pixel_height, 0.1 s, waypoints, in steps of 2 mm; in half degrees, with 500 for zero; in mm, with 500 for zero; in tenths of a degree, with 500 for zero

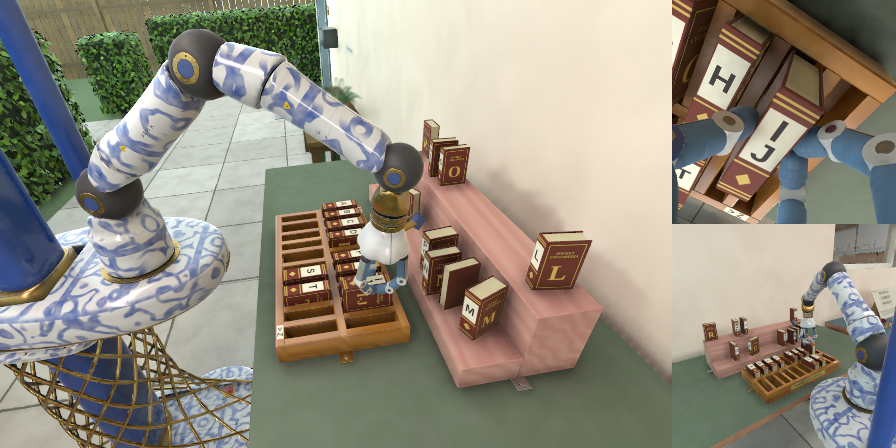R 44 470 502, -14 99 7, 15 9 -98, 18, tips 0 -25 146, 6 11 141, -7 11 141. Base. Camera 1430, -4 55 84, 100 7 0

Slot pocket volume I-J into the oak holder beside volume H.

R374295464500500500487t500499500i501500500m499500500 B500500500
